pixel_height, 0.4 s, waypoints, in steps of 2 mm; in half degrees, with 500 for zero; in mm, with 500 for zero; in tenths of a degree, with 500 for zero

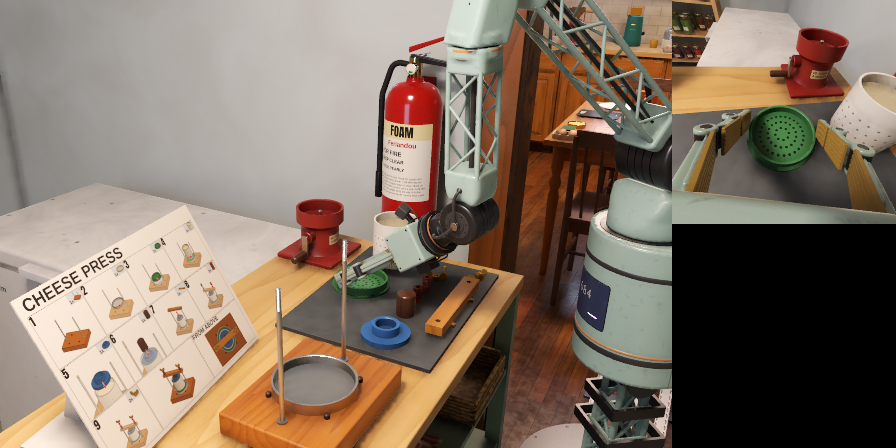R 65 660 1352, -56 60 57, 71 0 70, 119. Base. Camera 1582, 0 38 93, 100 -1 0

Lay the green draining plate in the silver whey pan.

R376249508500492500491 B500500500
